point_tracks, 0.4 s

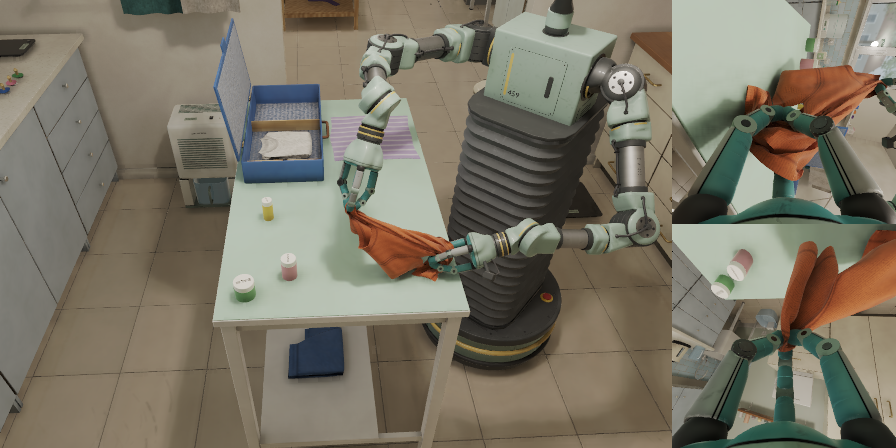R 34 -48 1248, -27 94 22, 80 35 -49, 0, tips 0 -5 147, 8 7 148, -7 6 149. L 251 92 1363, -95 25 17, -23 -25 -94, 0, tips 0 4 148, 6 -4 148, -4 -5 149. Base. Camera 1855, -1 -75 -66
0: (364.0, 152.5, 1.221)
1: (345.9, 201.1, 1.253)
2: (353.1, 203.9, 1.243)
3: (0.000, -0.005, 0.147)
4: (0.008, 0.007, 0.148)
5: (-0.007, 0.006, 0.149)
10: (481.4, 248.0, 1.343)
11: (433.8, 258.6, 1.353)
12: (434.2, 260.1, 1.372)
13: (0.000, 0.004, 0.148)
14: (0.006, -0.004, 0.148)
15: (-0.004, -0.005, 0.149)
base: (0.000, 0.000, 0.000)

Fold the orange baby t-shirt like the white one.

0: (364.2, 152.1, 1.221)
1: (337.6, 197.3, 1.264)
2: (361.8, 207.0, 1.231)
3: (0.000, 0.027, 0.123)
4: (-0.030, -0.016, 0.110)
5: (0.031, -0.018, 0.109)
10: (484.4, 248.1, 1.343)
11: (436.2, 256.4, 1.327)
12: (437.8, 262.2, 1.399)
13: (0.000, -0.029, 0.123)
14: (-0.032, 0.019, 0.109)
15: (0.035, 0.020, 0.107)
